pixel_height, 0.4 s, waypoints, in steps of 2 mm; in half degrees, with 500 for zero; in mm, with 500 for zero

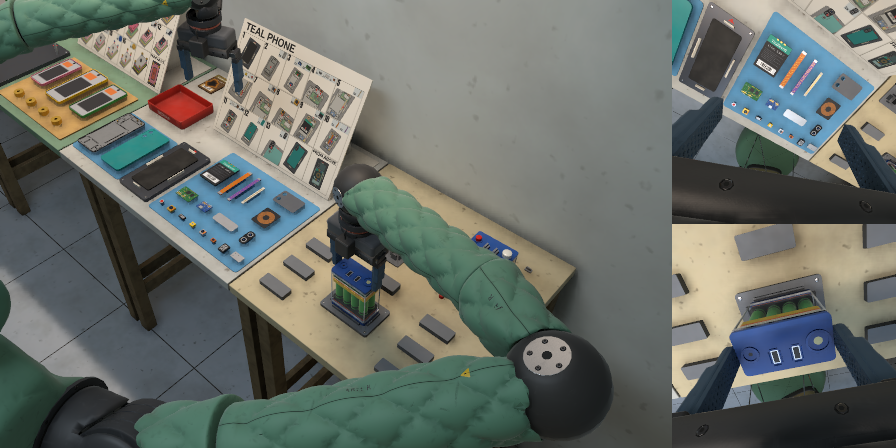R 39 961 829, 0 100 -1, 74 -1 -68, 89. L -262 786 1217, 0 100 0, 93 0 -37, 110. Camera 1882, 0 71 70, 100 0 0

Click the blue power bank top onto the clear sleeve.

R356268463501499500493 L213078548500500500500
